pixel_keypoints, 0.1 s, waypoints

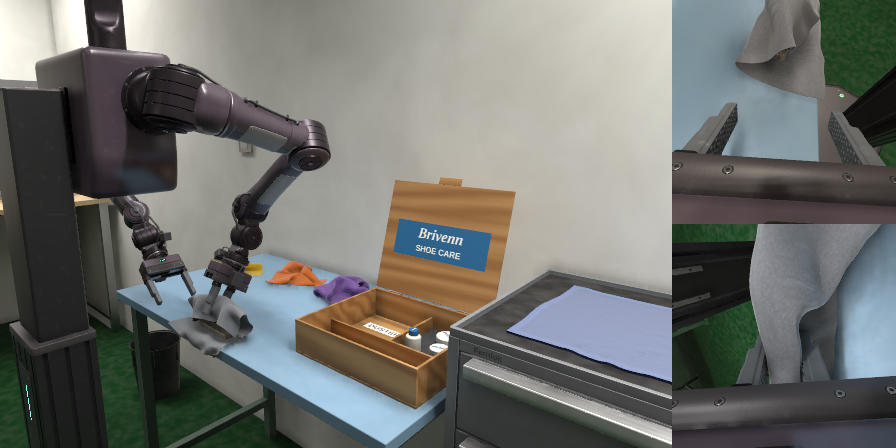R -309 220 1200, -37 91 -21, 59 40 70, 26. L -447 199 1335, 54 76 -36, -69 15 -70, 90. Base. Camera 523, 0 -98 -21

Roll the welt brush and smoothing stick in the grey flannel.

R394565497371629502382635497 L323554500 B501500500
